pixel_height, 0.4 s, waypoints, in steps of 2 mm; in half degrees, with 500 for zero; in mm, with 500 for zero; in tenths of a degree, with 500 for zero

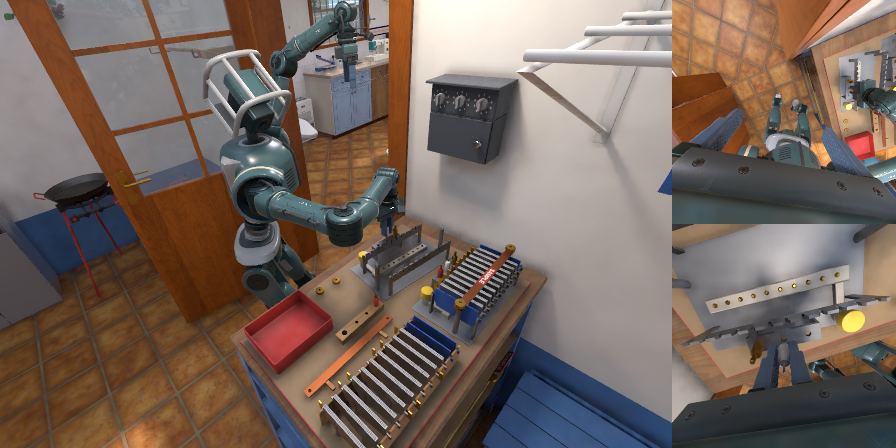R 119 670 901, -1 100 -1, -82 -1 -57, 15. L 29 235 1233, 0 100 0, 14 0 -99, 110. Base. Camera 1683, -5 57 82, 100 9 0

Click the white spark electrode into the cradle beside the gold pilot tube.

R386234497499501499485 L349080724 B500500500
